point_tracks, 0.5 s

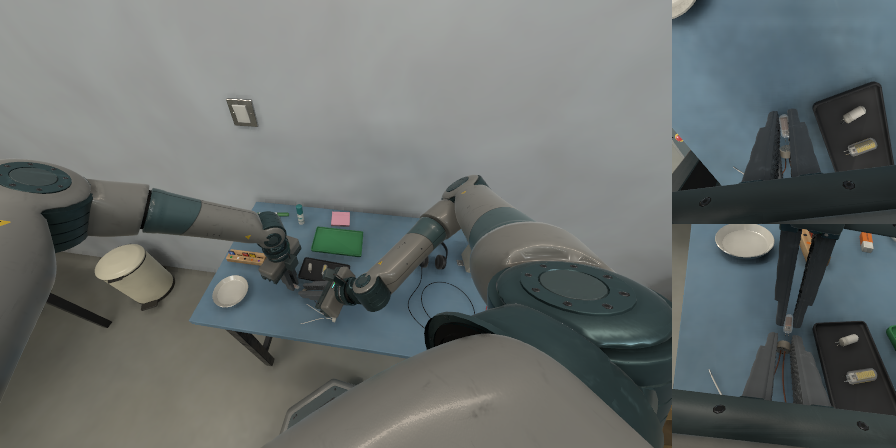R -95 208 701, -69 20 70, 42 -68 61, 16. L -140 193 721, 8 69 72, 42 -67 60, 11. Camera 696, 0 -67 -74
0: (330.3, 289.8, 0.617)
1: (301.6, 294.6, 0.690)
2: (307.4, 284.7, 0.712)
10: (282.2, 261.8, 0.635)
11: (294.1, 279.1, 0.731)
12: (288.9, 287.1, 0.712)

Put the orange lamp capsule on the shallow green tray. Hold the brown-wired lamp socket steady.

0: (330.7, 289.4, 0.618)
1: (302.6, 293.1, 0.693)
2: (307.1, 285.4, 0.710)
10: (279.5, 258.8, 0.635)
11: (291.2, 277.0, 0.728)
12: (286.7, 283.6, 0.713)
